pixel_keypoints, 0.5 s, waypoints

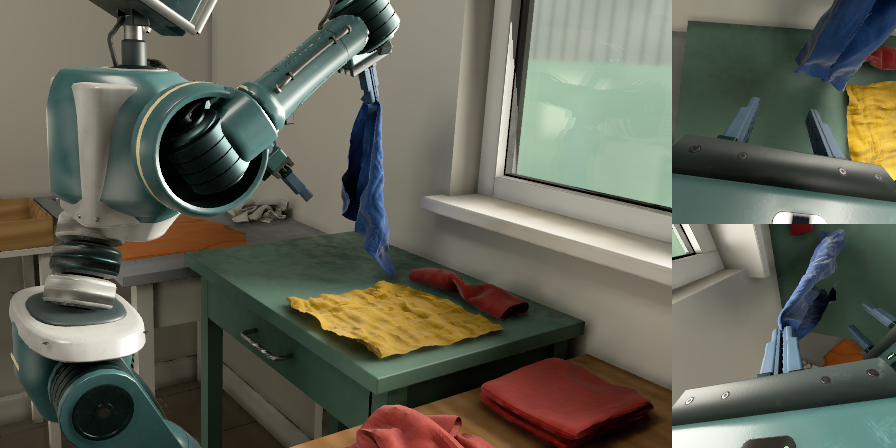R 72 -263 1446, 20 77 61, -70 55 -46, 2. L -74 -70 1519, 61 67 42, 35 25 -90, 60. Base. Camera 1291, 4 -97 -24

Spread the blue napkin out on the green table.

R524225500537304499532309501 L448402466493459490470447481 B500500500
